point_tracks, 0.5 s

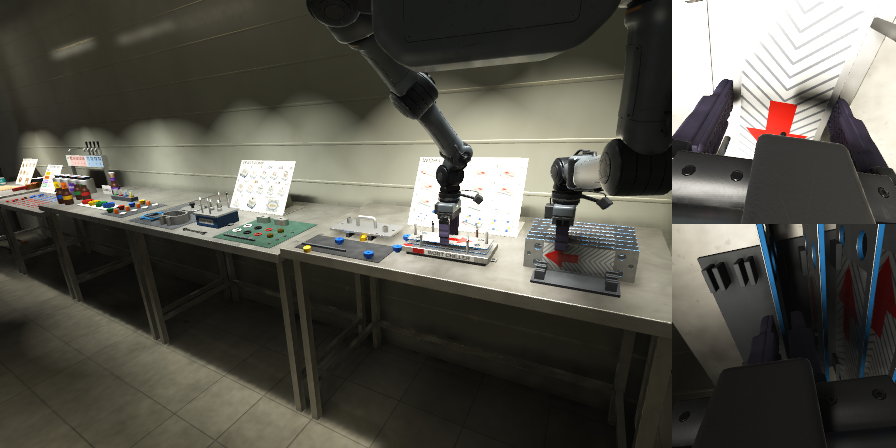R 625 59 1039, 8 95 30, 55 -29 78, 14. L 376 43 1242, 8 96 28, 56 -27 78, 89. Base. Camera 505, -8 -95 -30
0: (564.5, 202.3, 1.003)
1: (559.5, 246.2, 1.025)
2: (560.5, 242.0, 1.052)
10: (448.6, 200.8, 1.208)
11: (453.3, 231.2, 1.285)
12: (442.8, 241.2, 1.199)
base: (0.000, 0.000, 0.000)

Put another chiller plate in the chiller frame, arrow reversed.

0: (564.6, 202.5, 1.002)
1: (559.8, 245.5, 1.030)
2: (560.4, 243.0, 1.046)
10: (448.6, 203.0, 1.209)
11: (453.5, 233.0, 1.288)
12: (442.6, 243.6, 1.198)
